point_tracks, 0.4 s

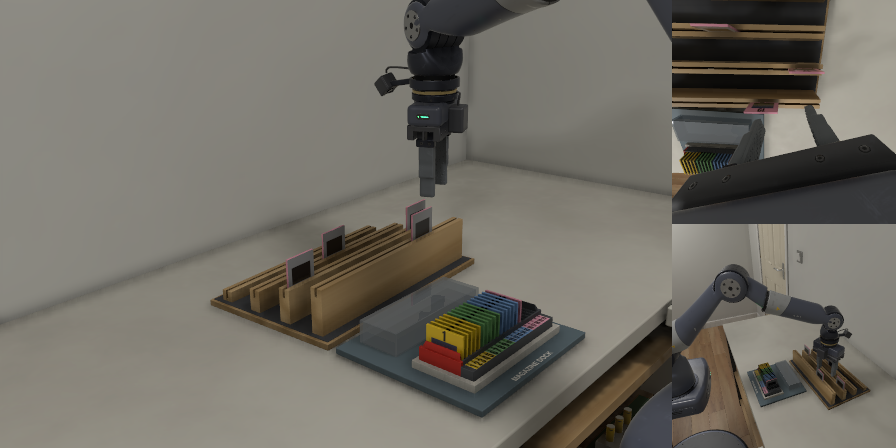R 142 -61 1103, 3 94 33, 38 -32 87, 56. Base. Camera 458, -3 -94 -33
0: (433.5, 98.6, 1.064)
1: (425.5, 188.3, 1.070)
2: (439.8, 174.2, 1.136)
base: (0.000, 0.000, 0.000)

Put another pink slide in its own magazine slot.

0: (420.2, 98.5, 1.109)
1: (407.0, 183.8, 1.120)
2: (432.9, 171.9, 1.177)
